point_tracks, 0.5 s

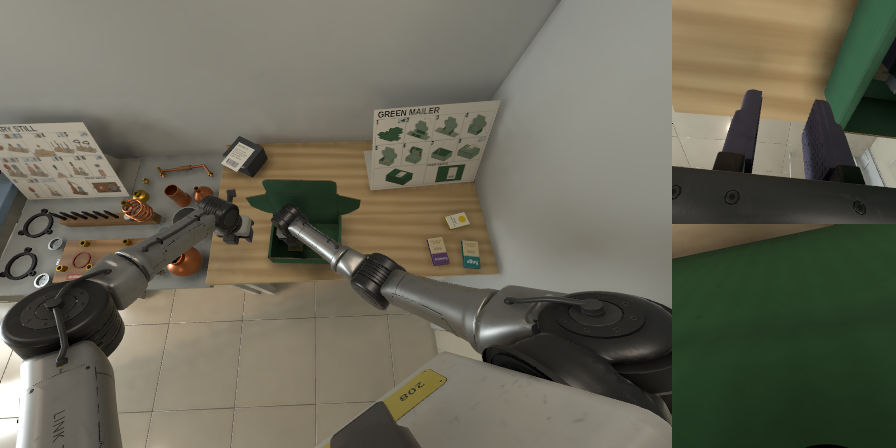R -144 49 899, 0 36 93, 100 2 -1, 54. L -292 36 776, 0 36 93, 100 3 -2, 34. Base. Head -31 69. Camera 1655, 0 -36 -93
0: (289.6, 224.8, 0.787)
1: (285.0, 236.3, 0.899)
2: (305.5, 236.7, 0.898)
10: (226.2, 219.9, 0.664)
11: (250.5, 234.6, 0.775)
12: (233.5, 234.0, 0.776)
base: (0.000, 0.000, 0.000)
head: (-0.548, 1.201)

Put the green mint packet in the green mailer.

0: (289.9, 224.7, 0.787)
1: (282.8, 236.2, 0.899)
2: (308.2, 236.7, 0.899)
